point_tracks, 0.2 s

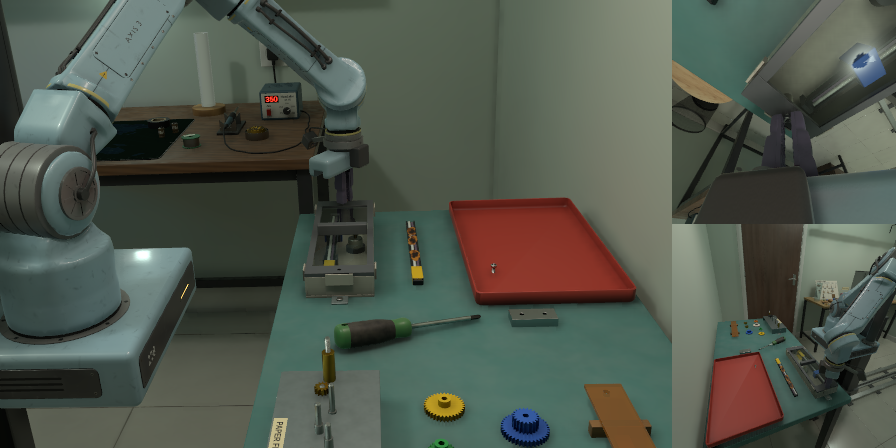R 18 -53 1317, 5 93 37, -57 33 -75, 8. Base. Camera 498, -5 -93 -37
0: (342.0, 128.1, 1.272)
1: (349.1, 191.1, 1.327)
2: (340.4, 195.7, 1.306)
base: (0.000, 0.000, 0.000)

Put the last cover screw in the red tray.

0: (341.3, 127.4, 1.273)
1: (344.7, 190.8, 1.327)
2: (343.8, 194.5, 1.308)
